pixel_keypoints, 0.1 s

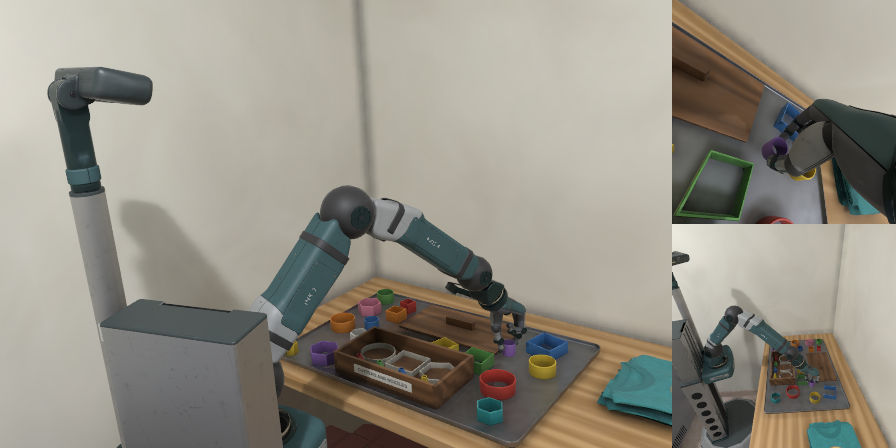R 399 274 1474, 8 95 29, 86 -21 46, 15, tips 15 27 125, 16 69 125, 7 44 71. Camera 780, -8 -95 -29

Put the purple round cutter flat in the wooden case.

R651587501648660502656657498t501506499i501494499m500500497
